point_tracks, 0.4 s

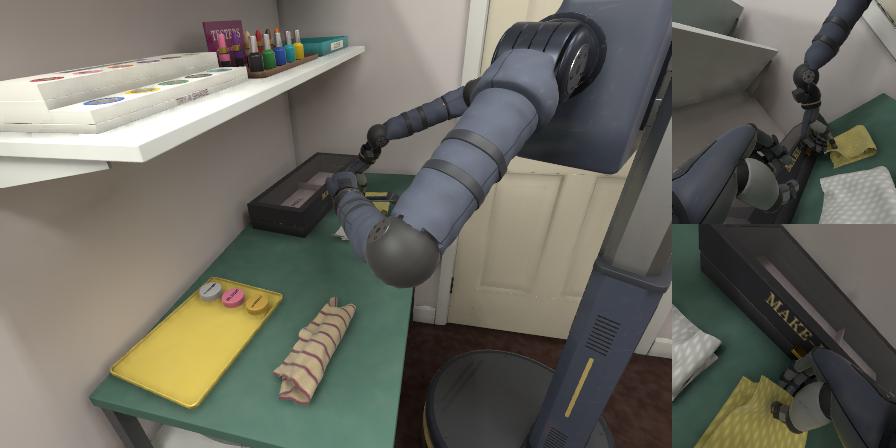R 71 -88 1213, 22 86 46, -95 7 31, 12, tips 15 33 124, 21 62 126, 4 59 125, -12 60 121, -27 63 110. L 30 -70 977, -2 35 94, 10 93 -34, 21, tips 15 -29 124, 21 -64 125, 4 -65 125, -13 -65 122, -28 -66 110. Base. Camera 1021, -6 -86 -50
0: (348.9, 163.8, 1.159)
1: (360.6, 196.6, 1.208)
2: (351.3, 197.5, 1.218)
3: (0.015, 0.033, 0.124)
4: (0.021, 0.062, 0.126)
5: (0.004, 0.059, 0.125)
6: (-0.012, 0.060, 0.121)
7: (-0.027, 0.063, 0.110)
10: (348.5, 176.6, 0.865)
11: (347.0, 204.0, 0.970)
12: (345.3, 190.5, 0.984)
13: (0.015, -0.029, 0.124)
14: (0.021, -0.064, 0.125)
15: (0.004, -0.065, 0.125)
16: (-0.013, -0.065, 0.122)
17: (-0.028, -0.066, 0.110)
base: (0.000, 0.000, 0.000)

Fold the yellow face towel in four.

0: (353.7, 157.0, 1.144)
1: (359.4, 191.4, 1.200)
2: (349.8, 190.9, 1.208)
3: (0.015, 0.032, 0.124)
4: (0.021, 0.061, 0.125)
5: (0.004, 0.062, 0.125)
6: (-0.012, 0.061, 0.121)
10: (348.3, 176.7, 0.865)
11: (346.9, 204.1, 0.971)
12: (345.1, 190.5, 0.985)
16: (-0.013, -0.064, 0.122)
17: (-0.028, -0.067, 0.110)
